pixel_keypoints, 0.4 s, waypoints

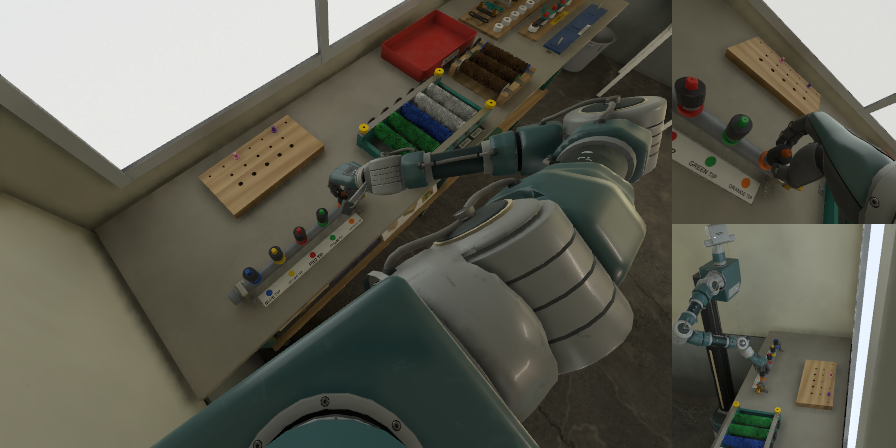R 20 -78 738, 1 39 92, -72 -63 28, 25, tips 14 26 125, 24 66 126, 6 66 125, -10 43 56, -22 42 51. Base. Head -34 66. Camera 753, 0 -40 -91

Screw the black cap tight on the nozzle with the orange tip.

R507420498507464498505451497t506515496i499492498m500494497r500499500l500500500 B500500500
